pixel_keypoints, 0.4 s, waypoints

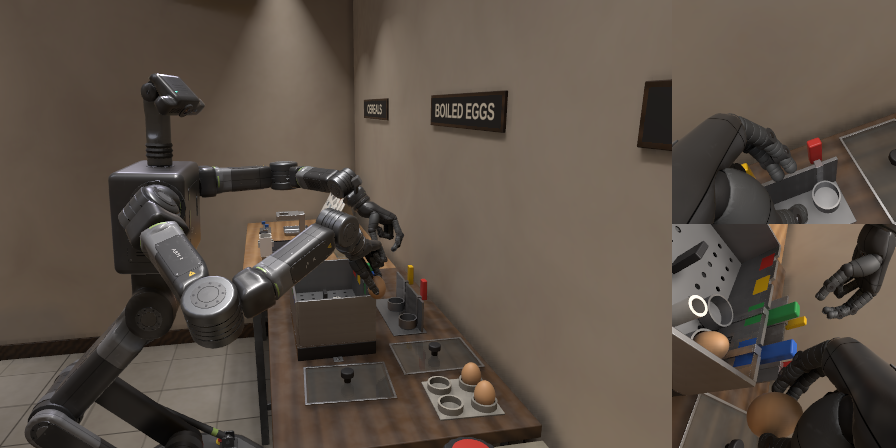R 94 142 1132, 48 84 25, 10 -34 94, 34, tips 16 21 124, 24 71 125, 6 69 125, -10 42 56, -22 42 51. L 142 64 1338, 8 98 -21, -99 5 -15, 28, tips 15 -25 125, 23 -68 125, 7 -69 126, -10 -41 63, -22 -39 57. Base. Camera 1368, -2 -97 -24

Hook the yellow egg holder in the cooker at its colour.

R490516570513579579512570564t501514497i499492498m500493498r499499501l501499500 L561484558556542557574541558t500500500i500500500m500500500r500500502l501500502 B500500500
